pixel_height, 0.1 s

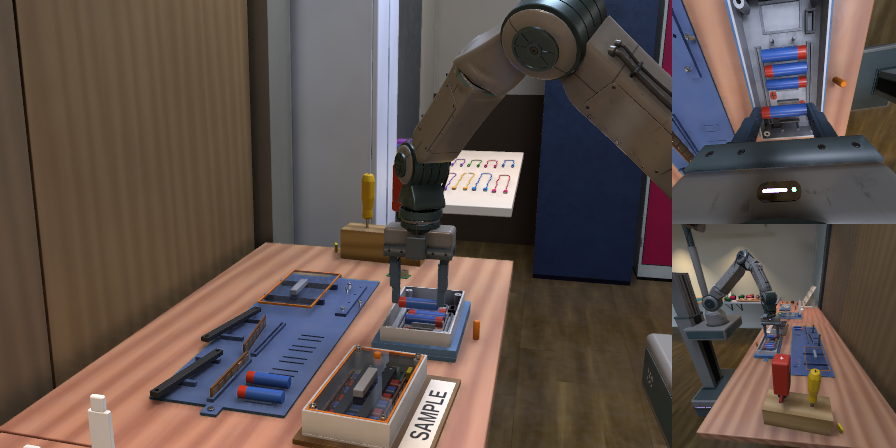R 136 402 1126, 0 100 0, 96 0 -28, 64. Base. Camera 470, 0 24 97, 100 0 0

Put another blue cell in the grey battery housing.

R422298063500500500490 B500500500
